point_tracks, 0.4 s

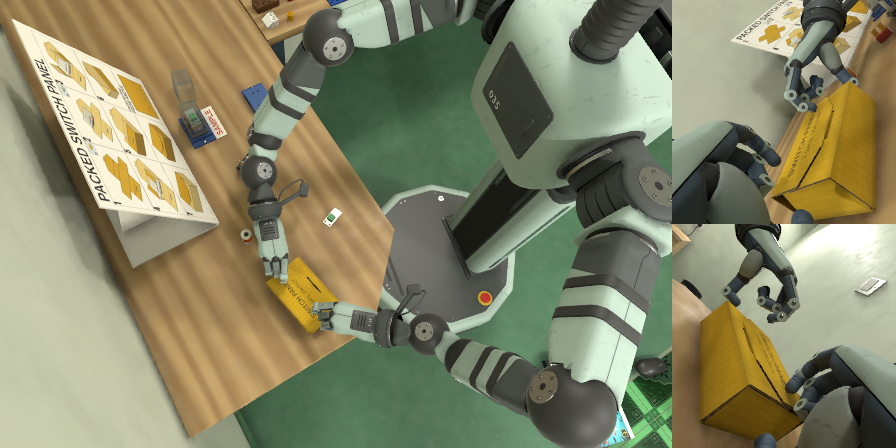R -106 96 941, 5 78 63, 20 61 -77, 26, tips 13 11 90, 13 64 91, 5 36 63, -9 34 55. L -13 176 898, -50 23 83, 84 37 41, 28, tips 13 -12 90, 13 -68 92, 5 -37 63, -8 -34 56. Base. Camera 947, 5 -36 -93
0: (273.4, 224.6, 0.866)
1: (280.2, 263.6, 0.958)
2: (282.9, 279.6, 0.923)
3: (0.013, 0.011, 0.090)
4: (0.013, 0.064, 0.091)
5: (0.005, 0.036, 0.063)
6: (-0.009, 0.034, 0.055)
10: (363.1, 311.2, 0.798)
11: (338.7, 319.3, 0.908)
12: (317.3, 312.1, 0.889)
13: (0.013, -0.012, 0.090)
14: (0.013, -0.068, 0.092)
15: (0.005, -0.037, 0.063)
16: (-0.008, -0.034, 0.056)
base: (0.000, 0.000, 0.000)

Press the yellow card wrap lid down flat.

0: (265.1, 232.1, 0.858)
1: (273.9, 269.5, 0.952)
2: (276.5, 285.0, 0.920)
4: (0.015, 0.057, 0.090)
10: (367.8, 283.9, 0.814)
11: (343.2, 297.4, 0.922)
12: (321.9, 292.2, 0.901)
13: (0.013, -0.011, 0.090)
14: (0.013, -0.067, 0.092)
15: (0.005, -0.036, 0.063)
